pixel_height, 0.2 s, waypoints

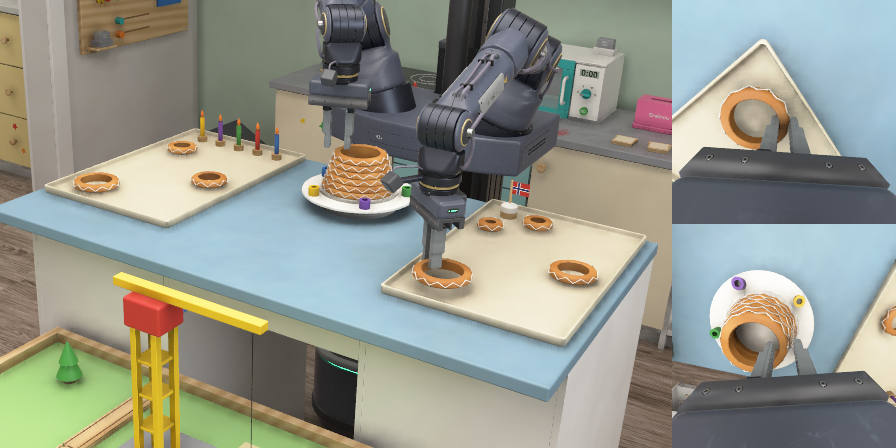R 30 580 1792, 0 100 0, -98 0 18, 27. L 188 669 1468, 0 100 0, -34 0 94, 14. Base. Camera 704, 2 39 92, 100 -5 0

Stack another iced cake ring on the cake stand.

R323128147499500500500 L426237060500500500495 B500500500
